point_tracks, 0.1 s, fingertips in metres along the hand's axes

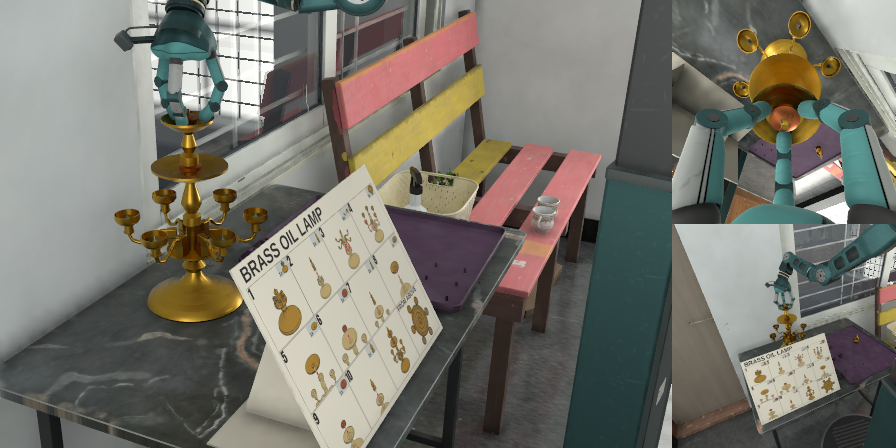R -234 -173 1354, -3 92 40, 15 -39 91, 36, tips 0 -26 152, 23 13 152, -22 13 152. Base. Camera 718, 3 -92 -40
0: (183.1, 36.7, 1.306)
1: (180.7, 118.0, 1.329)
2: (191.7, 108.4, 1.379)
3 thumb: (0.000, -0.026, 0.152)
4 index: (0.023, 0.013, 0.152)
5 middle: (-0.022, 0.013, 0.152)
base: (0.000, 0.000, 0.000)

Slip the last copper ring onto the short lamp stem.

0: (183.6, 30.1, 1.303)
1: (180.7, 112.1, 1.323)
2: (192.8, 102.0, 1.378)
3 thumb: (0.000, -0.028, 0.152)
4 index: (0.026, 0.015, 0.152)
5 middle: (-0.025, 0.015, 0.152)
